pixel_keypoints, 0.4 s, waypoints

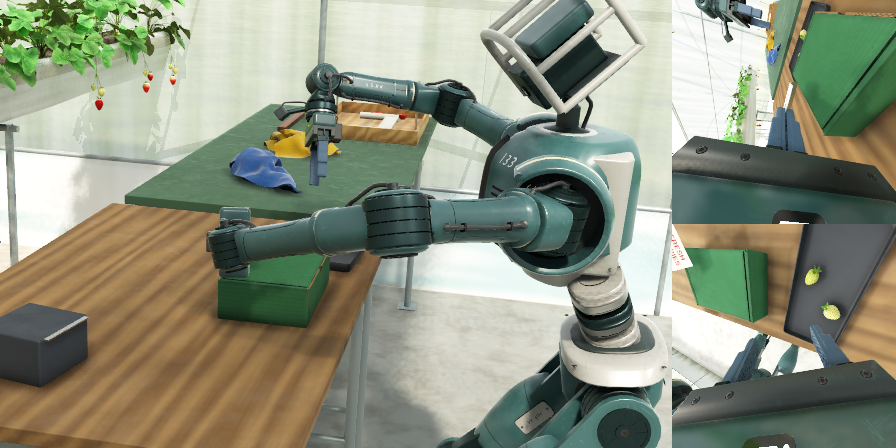R -38 -101 1978, -5 98 -18, -19 17 97, 72. L -169 23 1623, -6 -6 100, -3 100 6, 0. Base. Camera 643, 5 -96 -28

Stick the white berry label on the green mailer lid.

R484344500 L412503550433513544435491545 B500500500
